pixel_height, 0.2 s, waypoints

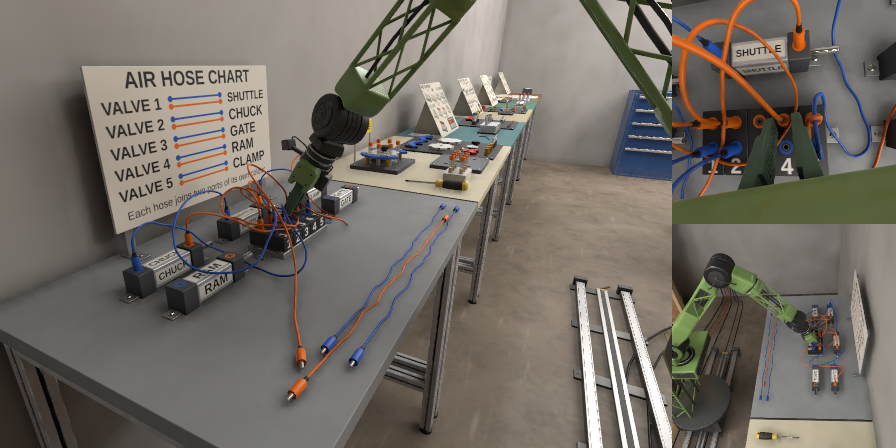R -106 318 865, -48 87 15, 30 0 96, 19. Base. Camera 371, 0 37 93, 100 -1 0

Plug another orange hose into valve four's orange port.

R292200079499500500499 B500500500
